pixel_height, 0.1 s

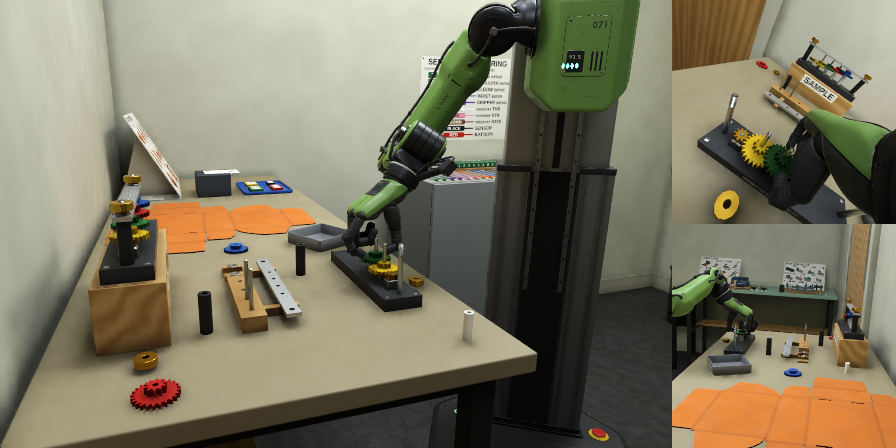R 66 266 812, 0 100 -7, -91 -3 -42, 23, tips 17 20 106, 17 72 108, 6 43 74, -10 40 66. Base. Camera 312, 0 24 97, 100 0 0

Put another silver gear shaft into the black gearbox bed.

R372257047500500500492t500506499i501494498m500500497r500500497 B500500500
